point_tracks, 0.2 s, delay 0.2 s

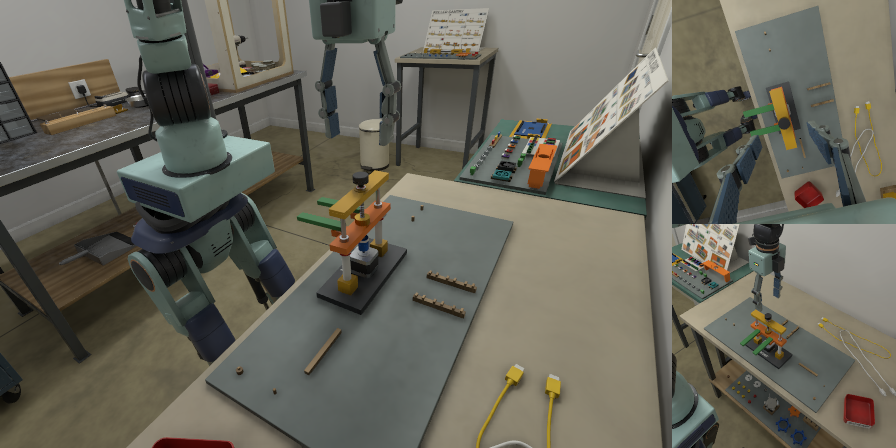R 33 -144 557, 8 84 54, 84 23 -49, 80. Base. Camera 475, -7 -84 -53
0: (352.9, 37.2, 0.493)
1: (329.2, 123.0, 0.581)
2: (387.7, 130.1, 0.533)
base: (0.000, 0.000, 0.000)

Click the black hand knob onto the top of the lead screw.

done
